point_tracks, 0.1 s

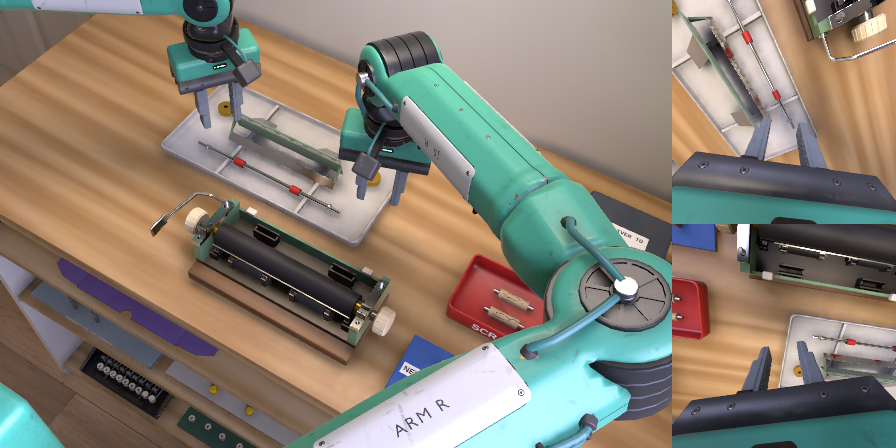R 57 -43 904, -6 59 80, -98 -19 7, 34. L -164 -156 973, -5 59 80, -91 30 -28, 34. Base. Camera 812, 5 -58 -81
0: (389.3, 126.4, 0.808)
1: (398.1, 194.5, 0.903)
2: (358.0, 186.8, 0.906)
10: (212.0, 45.2, 0.877)
11: (201.3, 117.8, 0.965)
12: (237.8, 108.2, 0.981)
base: (0.000, 0.000, 0.000)

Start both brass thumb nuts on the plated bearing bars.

0: (386.9, 100.4, 0.842)
1: (396.3, 166.1, 0.939)
2: (357.1, 163.0, 0.938)
10: (212.5, 22.1, 0.912)
11: (205.3, 97.7, 0.997)
12: (234.1, 81.0, 1.021)
